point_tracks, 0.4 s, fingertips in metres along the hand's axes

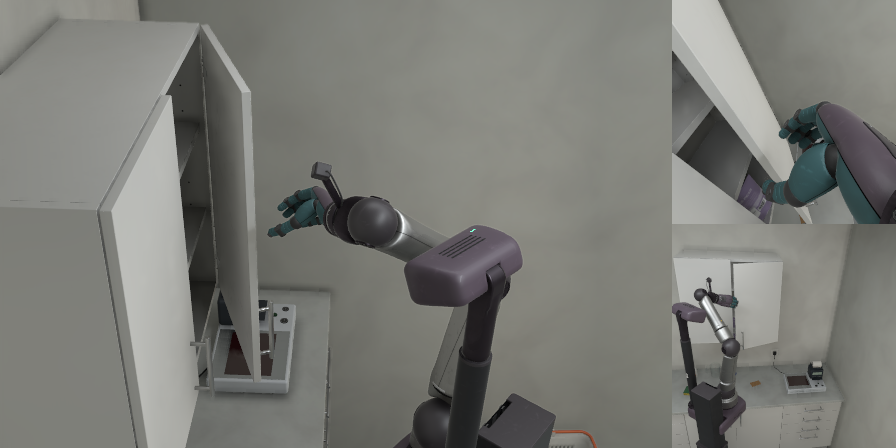R -97 -8 1351, -82 34 46, 21 -56 80, 56, tips 15 11 124, 21 82 126, 4 83 125, -12 84 122, -27 83 110. Camera 2428, 3 -84 -54
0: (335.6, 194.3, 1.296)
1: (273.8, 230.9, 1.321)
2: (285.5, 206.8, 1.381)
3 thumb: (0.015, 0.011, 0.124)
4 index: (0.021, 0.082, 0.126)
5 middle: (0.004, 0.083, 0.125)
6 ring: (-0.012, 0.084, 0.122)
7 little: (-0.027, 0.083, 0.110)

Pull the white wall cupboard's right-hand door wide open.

0: (332.6, 193.4, 1.263)
1: (267.2, 207.6, 1.308)
2: (279.9, 190.2, 1.343)
3 thumb: (0.016, 0.035, 0.121)
4 index: (0.021, 0.068, 0.124)
5 middle: (0.004, 0.073, 0.124)
6 ring: (-0.012, 0.080, 0.122)
7 little: (-0.027, 0.082, 0.110)
